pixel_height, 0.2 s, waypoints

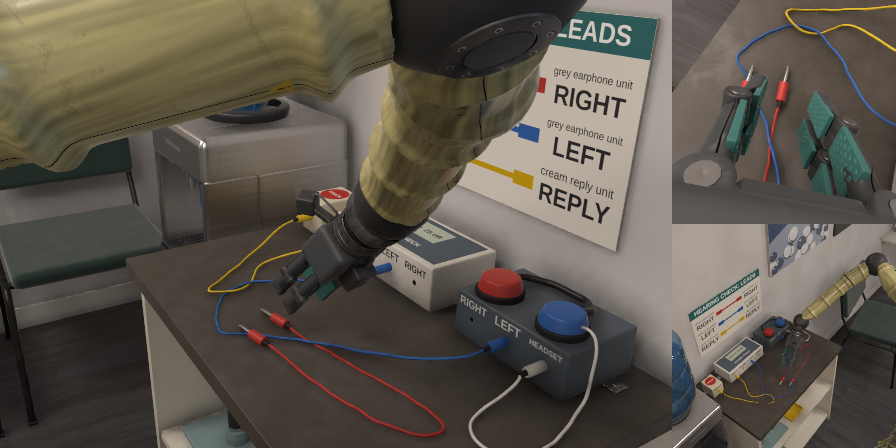R -38 428 823, -45 73 52, 74 -2 67, 42. Camera 516, 0 38 93, 100 -1 0

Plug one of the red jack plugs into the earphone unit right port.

R297290075500500500486
